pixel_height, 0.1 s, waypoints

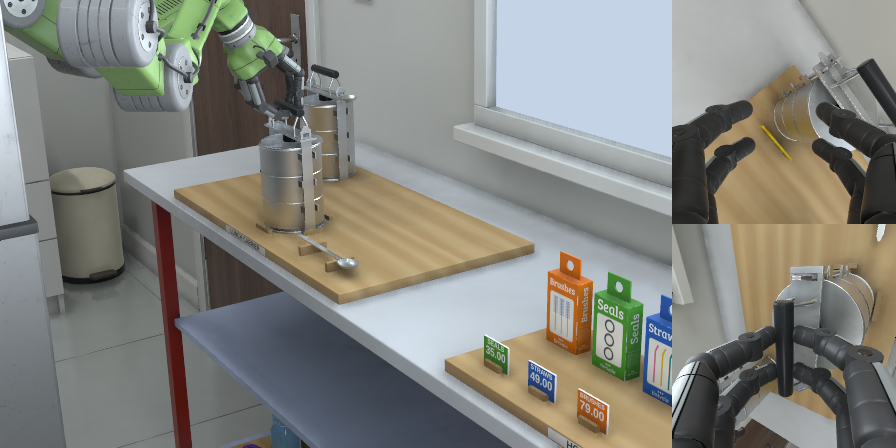R -102 444 1904, 45 85 27, -74 52 -42, 10, tips 19 -12 145, 18 14 146, -18 13 145, -18 -12 145. L -143 470 2201, 38 82 42, 92 -32 -21, 53, tips 19 34 147, 18 -34 147, -18 -34 147, -18 35 147. Base. Camera 678, -1 33 94, 100 4 0

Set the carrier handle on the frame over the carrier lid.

R286105234500500500490t500505498i500492497m500492497r500508497 L273084208500500500501t500500500i500500500m500500500r500500500 B500500500
